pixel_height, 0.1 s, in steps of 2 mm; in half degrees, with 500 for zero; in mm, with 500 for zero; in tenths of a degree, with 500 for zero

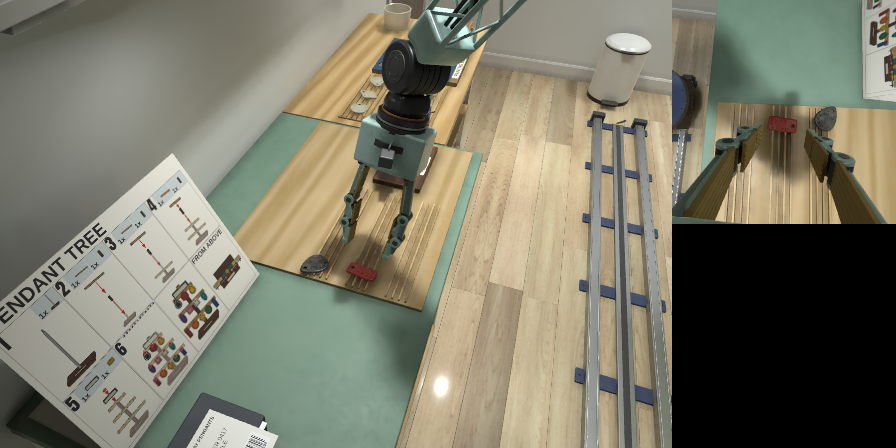R 66 714 728, -19 96 -20, -89 -8 46, 72. Base. Camera 1656, 0 68 73, 100 0 0

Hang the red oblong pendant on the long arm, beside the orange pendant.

R365245466497500492500 B500500500
